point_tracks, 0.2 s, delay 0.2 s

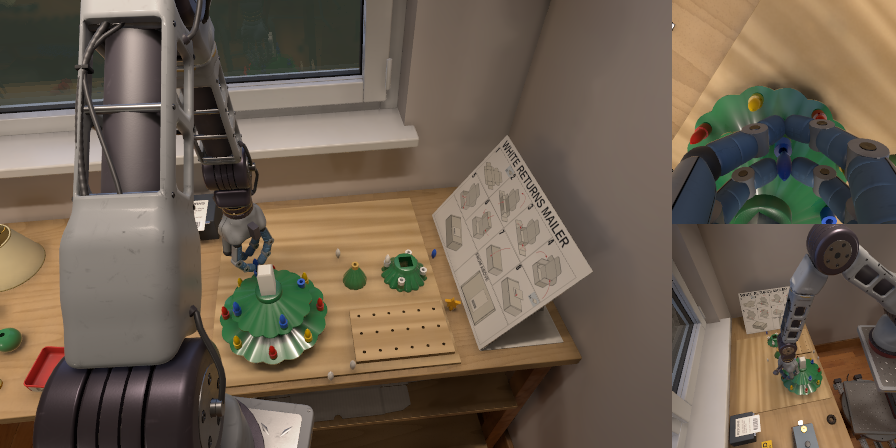R -186 74 970, 2 69 73, 71 -52 47, 0, tips 18 -5 146, 18 8 146, -18 12 146, -18 -12 146. Base. Camera 908, -2 -69 -73
0: (240.1, 218.7, 0.883)
1: (246.3, 259.4, 0.966)
2: (253.6, 254.3, 0.975)
3: (0.018, -0.005, 0.146)
4: (0.018, 0.008, 0.146)
5: (-0.018, 0.012, 0.146)
6: (-0.018, -0.012, 0.146)
base: (0.000, 0.000, 0.000)

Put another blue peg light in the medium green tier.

0: (241.4, 223.9, 0.893)
1: (246.6, 264.3, 0.975)
2: (255.5, 258.0, 0.986)
3: (0.018, -0.012, 0.147)
4: (0.018, 0.013, 0.147)
5: (-0.018, 0.013, 0.146)
6: (-0.018, -0.013, 0.146)
